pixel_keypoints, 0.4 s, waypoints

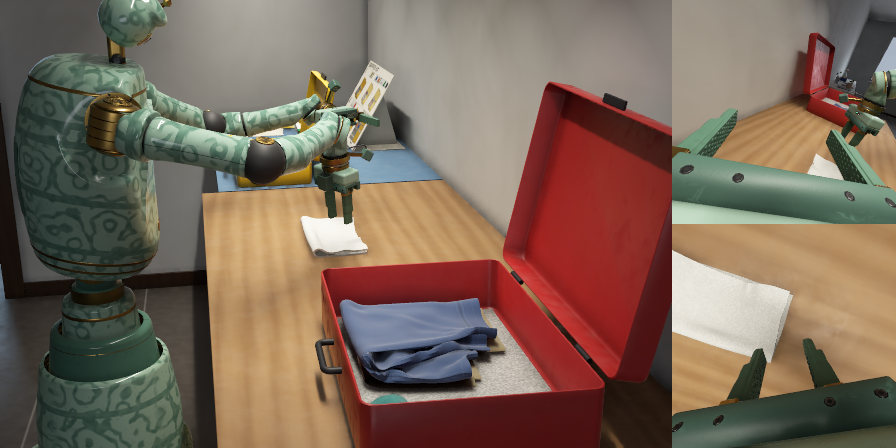R 10 -20 2113, 9 92 39, 65 25 -72, 46. L 60 -263 2392, 62 29 -73, -79 19 -59, 110. Base. Camera 731, -2 -95 -30

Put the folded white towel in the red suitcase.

R502437513496497517508515511 L494338500
